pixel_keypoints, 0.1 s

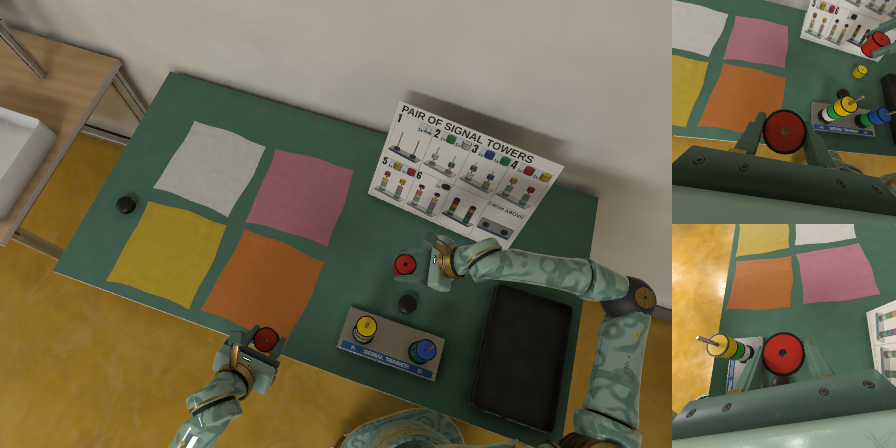R 153 95 1004, -65 12 75, 20 -92 33, 48. L -140 234 906, 28 -31 91, 91 38 -15, 49. Base. Camera 2005, 0 -35 -94

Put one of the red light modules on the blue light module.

R621568471575599471576559470 L404721500445677500418658499 B500500500
